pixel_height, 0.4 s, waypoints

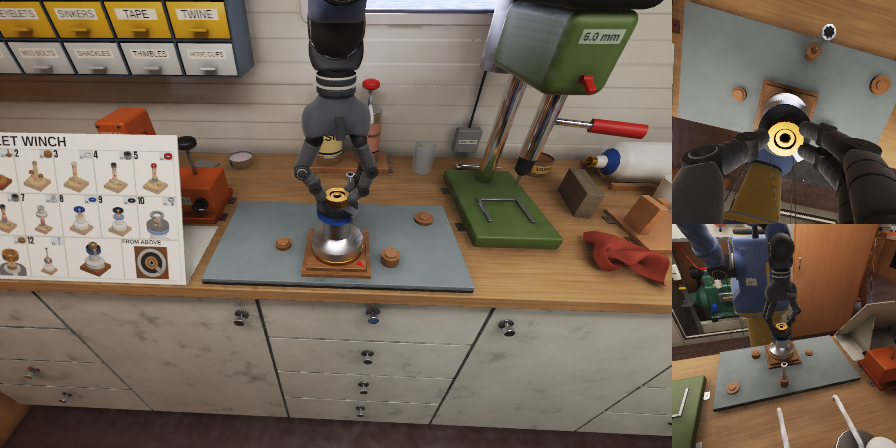R 0 313 483, 0 100 0, 99 0 14, 36, tips 0 -30 176, 15 28 178, -15 29 178. Camera 499, 0 63 77, 100 0 0

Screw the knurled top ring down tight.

R336189186500592500486t500522492i500481494m500480494
